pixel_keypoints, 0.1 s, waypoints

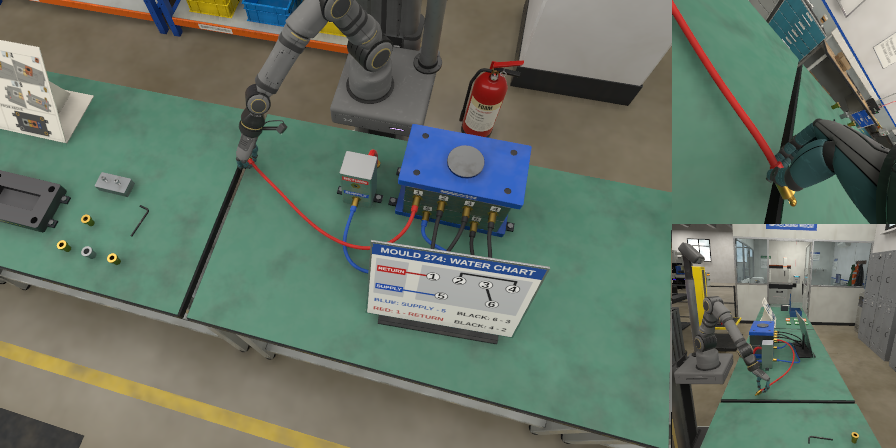R -248 -180 1444, 4 30 95, -57 79 -23, 9, tips 12 26 105, 15 48 106, 4 48 106. Base. Camera 1268, -7 -40 -91

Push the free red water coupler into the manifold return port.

R409413452430427453425435459t503528488i502480491m500491495 B500499500
